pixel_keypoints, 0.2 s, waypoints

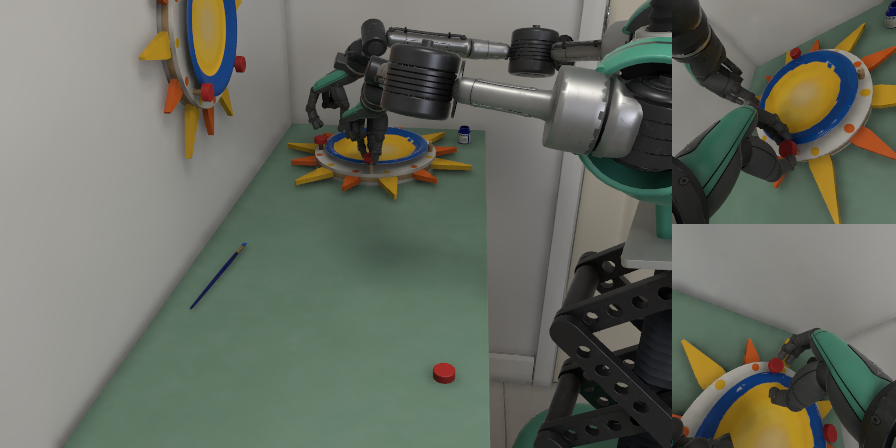R -15 -219 1538, 3 89 46, -85 -22 47, 43, tips 14 17 124, 24 76 125, 7 76 125, -10 40 66, -21 39 60. L 73 -145 1441, 2 89 46, 33 43 -84, 22, tips 15 -29 124, 23 -65 125, 6 -66 125, -10 -43 56, -22 -42 51. Base. Camera 603, -3 -89 -46

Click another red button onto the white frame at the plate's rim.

R490270500504353501481347499t500500500i500501500m500501500r500500499l500500499 L535314502537401506532394498t501484495i499507498m500509497r500501500l501501501 B500500500
